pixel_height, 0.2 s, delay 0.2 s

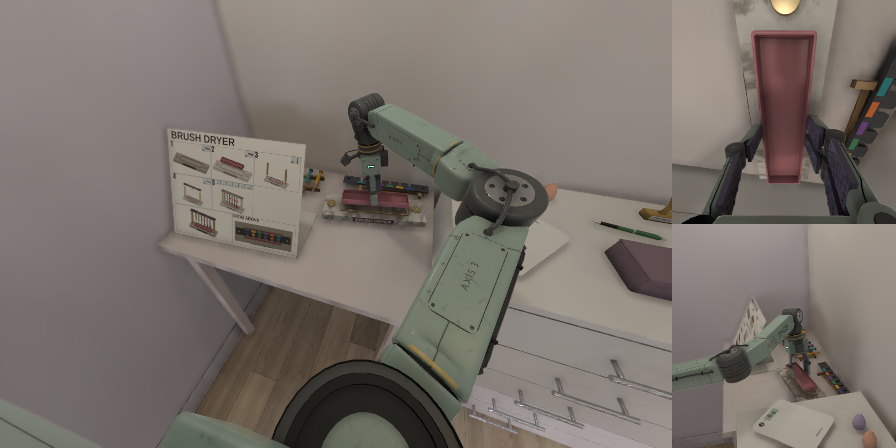R 120 431 569, 19 98 -2, 12 0 99, 54. Base. Camera 511, 0 71 71, 100 0 0

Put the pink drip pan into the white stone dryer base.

R372198056501501500496
